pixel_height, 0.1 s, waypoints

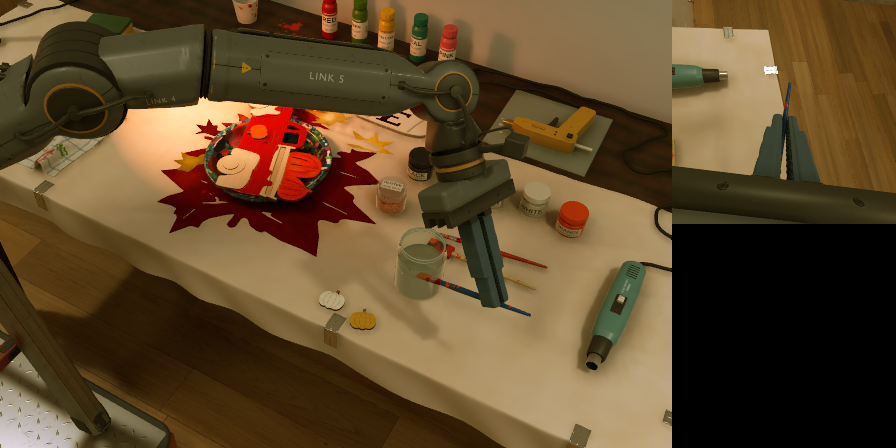R 209 771 601, 29 80 -52, -73 -17 -66, 7. Camera 930, 0 73 69, 100 0 0

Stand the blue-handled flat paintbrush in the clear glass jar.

R490279178492504495494
